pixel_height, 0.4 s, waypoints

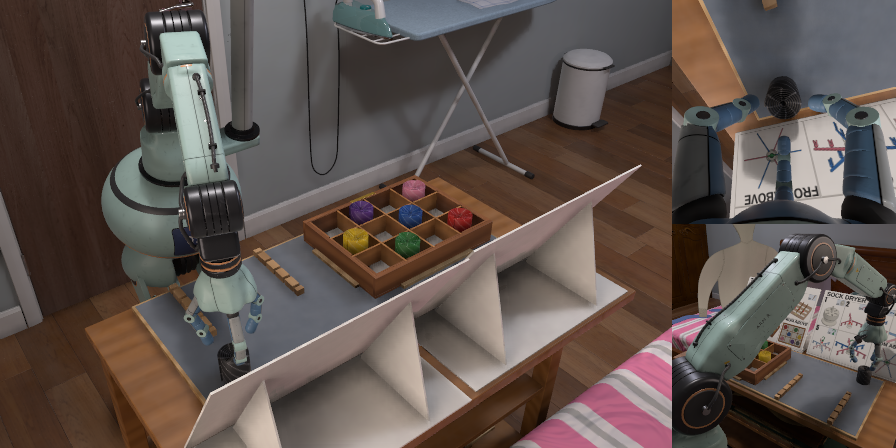R -175 770 801, 1 100 1, 99 0 -15, 63, tips 0 -40 147, 34 20 146, -34 20 147. Base. Camera 869, -1 56 83, 100 1 0

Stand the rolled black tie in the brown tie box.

R232347079500500500501t500500500i500500500m500500500
